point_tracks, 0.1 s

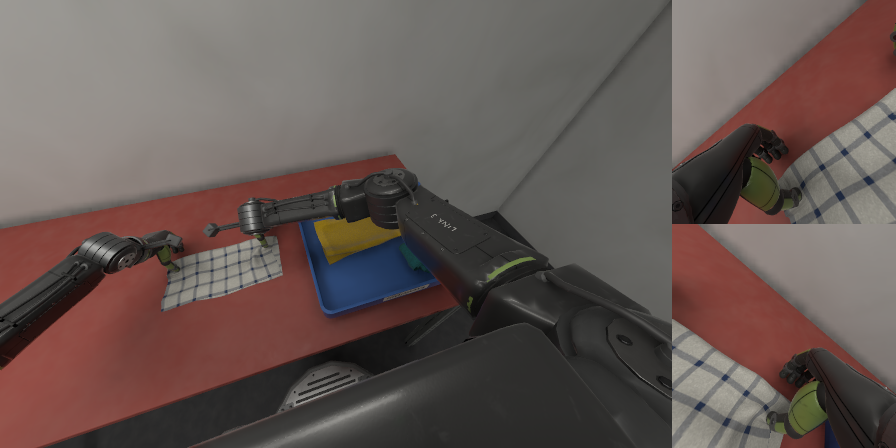R -224 37 712, -1 63 78, -31 -74 60, 50, tips 15 14 124, 21 80 125, 4 79 125, -13 79 122, -28 82 109. L -458 98 662, -1 63 77, 30 74 -60, 51, tips 15 -14 124, 21 -80 126, 4 -79 125, -13 -80 122, -28 -82 109. Base. Camera 608, 0 -62 -78
0: (252.0, 208.6, 0.619)
1: (264.1, 243.8, 0.691)
2: (261.4, 226.3, 0.733)
3: (0.015, 0.014, 0.124)
4: (0.021, 0.080, 0.125)
5: (0.004, 0.079, 0.125)
6: (-0.013, 0.079, 0.122)
7: (-0.028, 0.082, 0.109)
10: (150.5, 232.0, 0.569)
11: (174.7, 267.6, 0.640)
12: (177.5, 247.3, 0.683)
13: (0.015, -0.014, 0.124)
14: (0.021, -0.080, 0.126)
15: (0.004, -0.079, 0.125)
16: (-0.013, -0.080, 0.122)
17: (-0.028, -0.082, 0.109)
base: (0.000, 0.000, 0.000)

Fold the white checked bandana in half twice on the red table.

0: (250.3, 204.9, 0.606)
1: (263.7, 240.8, 0.679)
2: (259.3, 223.6, 0.720)
6: (-0.012, 0.080, 0.122)
7: (-0.029, 0.081, 0.110)
10: (147.2, 227.7, 0.557)
11: (170.9, 264.7, 0.628)
12: (175.8, 243.7, 0.671)
13: (0.015, -0.013, 0.124)
14: (0.021, -0.080, 0.125)
15: (0.004, -0.078, 0.125)
16: (-0.012, -0.080, 0.122)
